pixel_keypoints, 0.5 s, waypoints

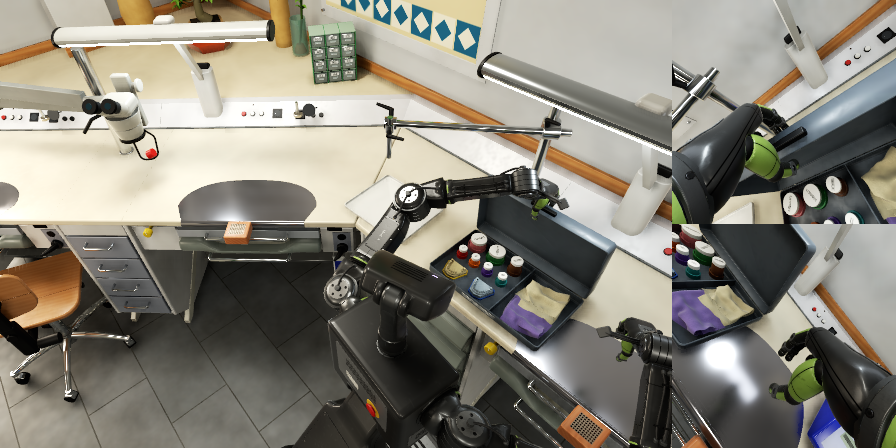R 720 309 1132, 9 65 76, 44 -71 55, 46, tips 15 16 125, 24 77 125, 7 77 126, -10 40 67, -21 39 59. L 611 -41 1332, 19 62 76, -74 60 -30, 48, tips 15 -16 124, 23 -79 125, 6 -80 125, -10 -40 64, -21 -39 57. Base. Camera 1235, -6 -70 -71

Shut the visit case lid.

R802647500781700498783663502t500500500i500500500m500500500r500500500l500500500 L707439491692491489704474490t500501500i501501500m500502500r500500502l500500502 B500500500
